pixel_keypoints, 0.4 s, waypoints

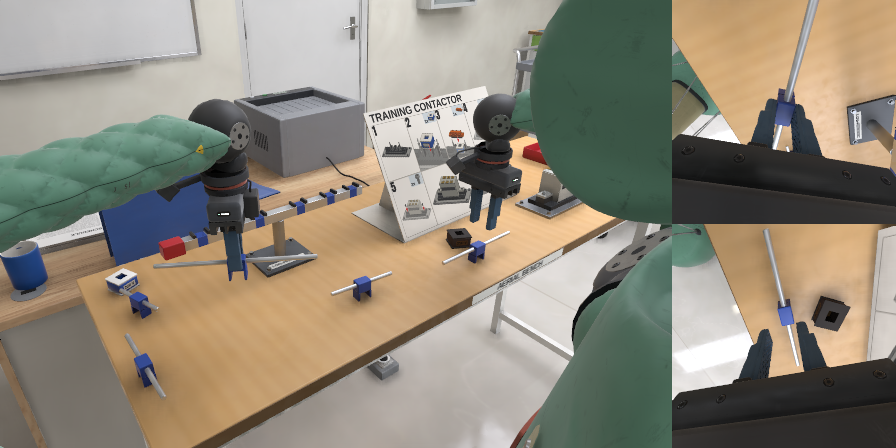R 297 -9 990, 1 88 48, -59 -38 71, 30. L -160 54 783, 2 88 47, -9 -46 88, 19. Base. Camera 560, -2 -88 -47

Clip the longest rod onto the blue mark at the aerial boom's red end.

R653409500 L371395537384493524378501547 B500500500
